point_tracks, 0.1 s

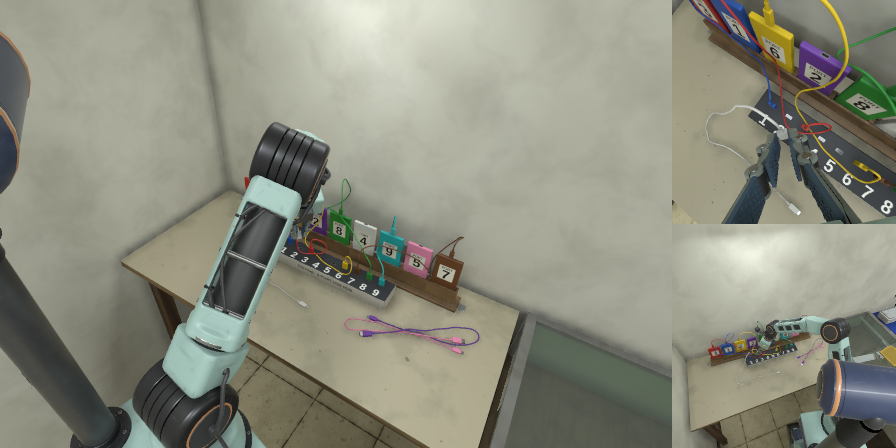R -104 21 1120, -13 53 84, 95 -17 26, 15. Base. Camera 865, 3 -78 -62
0: (301.0, 206.6, 1.019)
1: (292.5, 231.3, 1.115)
2: (304.4, 229.2, 1.124)
base: (0.000, 0.000, 0.000)

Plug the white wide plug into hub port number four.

0: (301.5, 210.3, 1.011)
1: (297.3, 231.5, 1.115)
2: (304.4, 230.9, 1.118)
